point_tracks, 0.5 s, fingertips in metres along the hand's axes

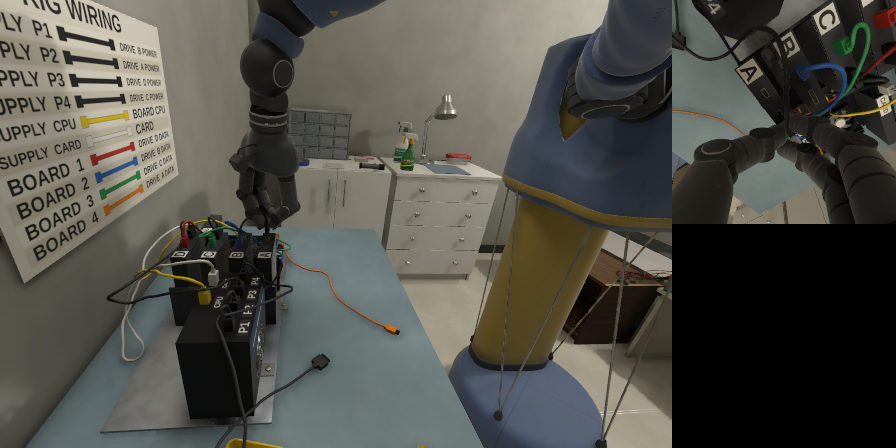R -128 -11 587, -11 81 57, -85 -37 37, 0, tips 0 -7 176, 15 12 178, -15 2 176. Base. Camera 1231, 7 -91 -41
0: (268.5, 160.1, 0.518)
1: (273.6, 219.2, 0.583)
2: (265.6, 215.5, 0.591)
3 thumb: (0.000, -0.007, 0.176)
4 index: (0.015, 0.012, 0.178)
5 middle: (-0.015, 0.002, 0.176)
base: (0.000, 0.000, 0.000)

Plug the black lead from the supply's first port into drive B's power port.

0: (252.4, 157.6, 0.512)
1: (254.8, 217.4, 0.576)
2: (247.3, 212.9, 0.583)
3 thumb: (0.000, 0.006, 0.170)
4 index: (0.015, -0.004, 0.171)
5 middle: (-0.015, -0.005, 0.172)
